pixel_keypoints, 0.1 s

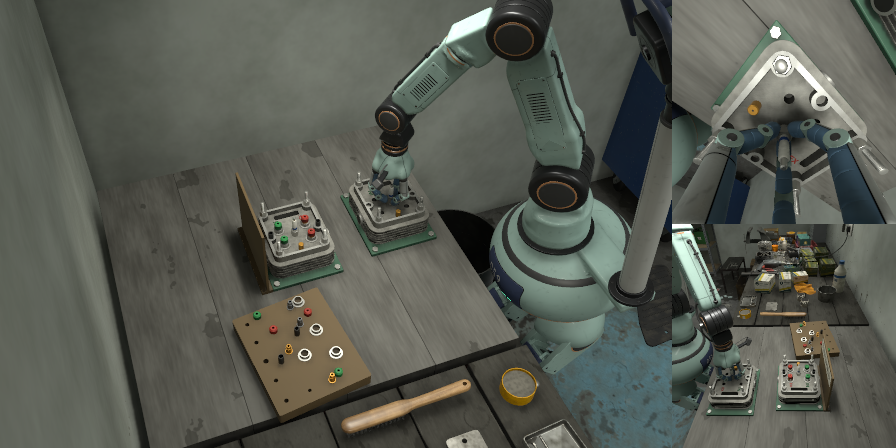R 130 -64 1721, 0 69 72, -56 -60 57, 10, tips 0 -13 146, 12 6 146, -11 6 146. Base. Camera 1287, 1 -69 -73

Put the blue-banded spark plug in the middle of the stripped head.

R556401501554463501553455499t500514493i487491492m515490491 B500500500
